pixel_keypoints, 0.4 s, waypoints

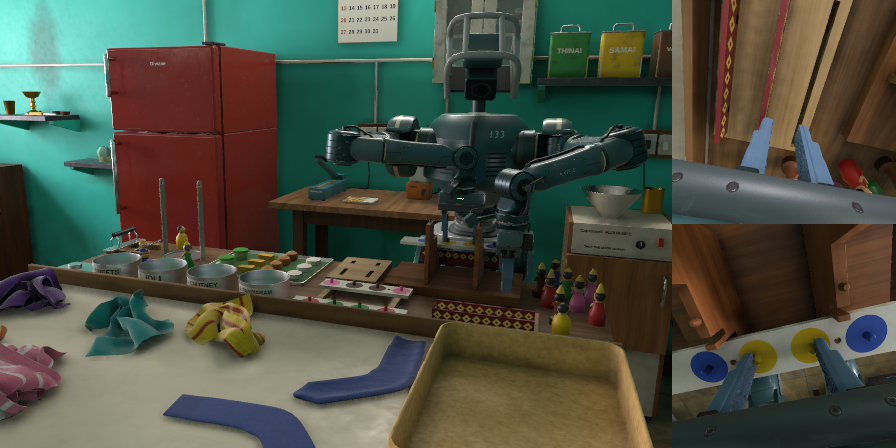R 318 36 1481, 0 98 22, -94 -8 34, 65. L 357 125 1205, -1 98 21, 34 -20 92, 26. Base. Camera 475, 1 -98 -22

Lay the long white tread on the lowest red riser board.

R624457501637527503608523500 L673504500669583500668592500 B500500500
